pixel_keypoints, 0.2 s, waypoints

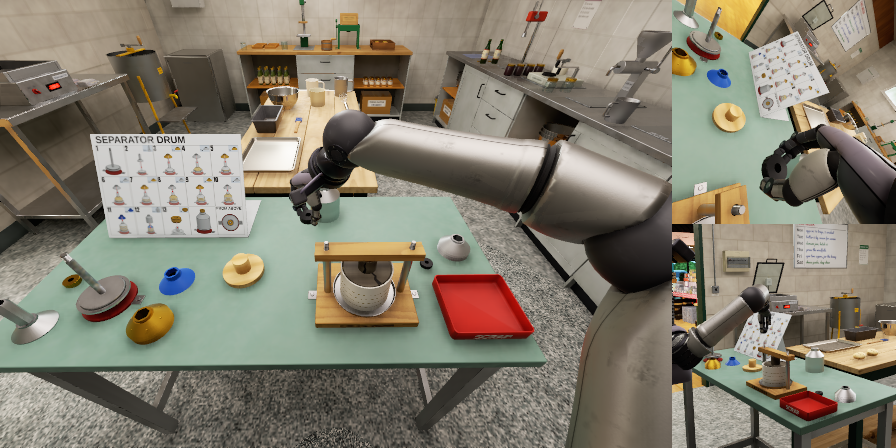R -53 -18 487, 0 75 66, -64 -51 58, 27, tips 13 19 104, 20 58 105, 5 59 106, -8 36 47. Base. Camera 554, 0 -75 -66

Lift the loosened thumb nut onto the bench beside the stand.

R448409570458496567453481554t500511498i499494499m500495499r500499501 B500500500
